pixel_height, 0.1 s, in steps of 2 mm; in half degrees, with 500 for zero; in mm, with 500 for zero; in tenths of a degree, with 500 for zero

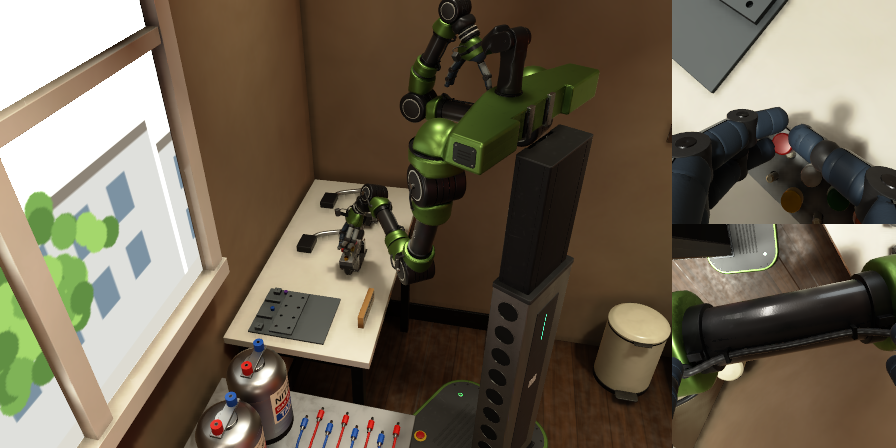R 374 710 1705, 0 100 0, -71 0 71, 126, tips 0 -75 146, 12 74 147, -12 74 147. L -42 1284 1678, -43 82 -38, -32 26 91, 4, tips 0 12 146, 12 -6 145, -12 -12 147. Base. Camera 2261, -3 58 82, 100 5 0

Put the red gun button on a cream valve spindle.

R468086776 L343246486500500500496t500497499i500500500m500506497 B500500500
